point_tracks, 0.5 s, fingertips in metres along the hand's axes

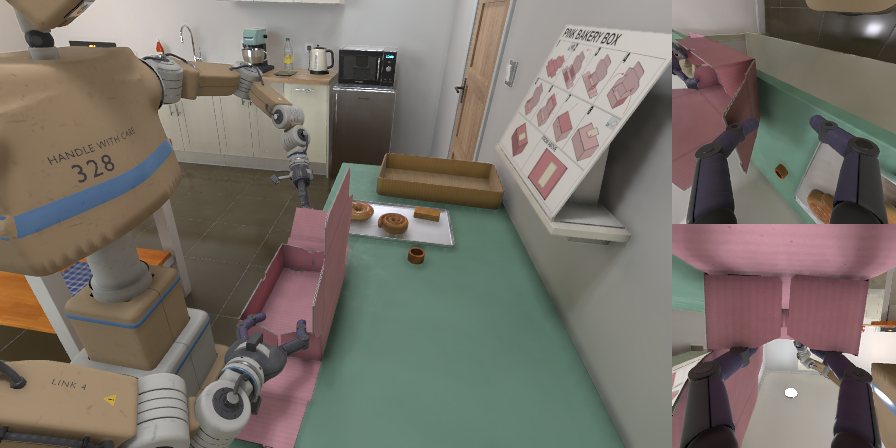R -102 181 653, 19 -24 95, -98 -13 16, 60, tips 0 -38 146, 0 39 147. L -83 -22 1000, 16 96 -21, 1 22 98, 60, tips 0 39 146, 0 -38 147. Base. Camera 573, 2 -85 -52
0: (252.7, 360.8, 0.538)
1: (300.3, 325.0, 0.646)
2: (258.6, 317.6, 0.659)
3 thumb: (0.000, -0.038, 0.146)
4 index: (0.000, 0.039, 0.147)
10: (299.8, 175.2, 1.025)
11: (306.8, 218.3, 1.039)
12: (304.3, 211.5, 0.961)
13 thumb: (0.000, 0.039, 0.146)
14 index: (0.000, -0.038, 0.147)
base: (0.000, 0.000, 0.000)

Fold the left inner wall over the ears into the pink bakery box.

0: (252.5, 363.5, 0.542)
1: (299.8, 327.9, 0.650)
2: (258.7, 320.0, 0.663)
3 thumb: (0.000, -0.040, 0.146)
4 index: (0.000, 0.036, 0.147)
10: (304.4, 174.6, 0.949)
11: (310.8, 221.5, 0.953)
12: (302.5, 212.7, 0.877)
